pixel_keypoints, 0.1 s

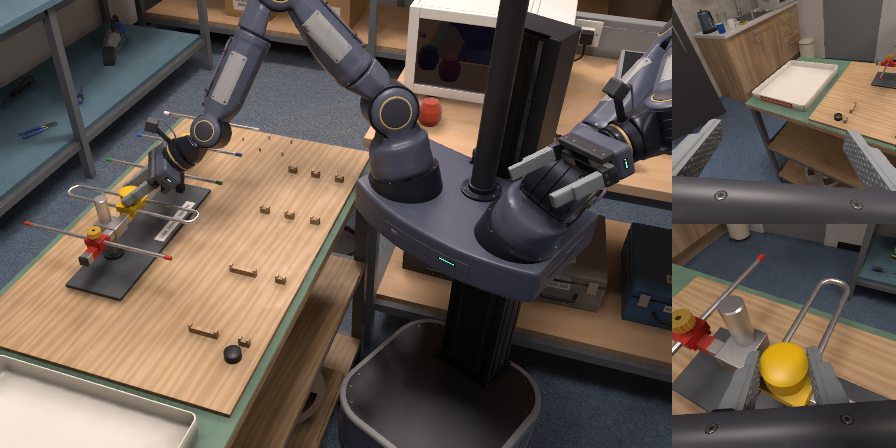R -434 -65 1403, -81 54 22, -21 -61 76, 40. L 291 -58 964, -90 43 -6, -24 -37 90, 110. Base. Camera 972, 1 -78 -62

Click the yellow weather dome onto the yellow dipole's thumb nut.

R337402499294461502295440497 L771386500 B500500500
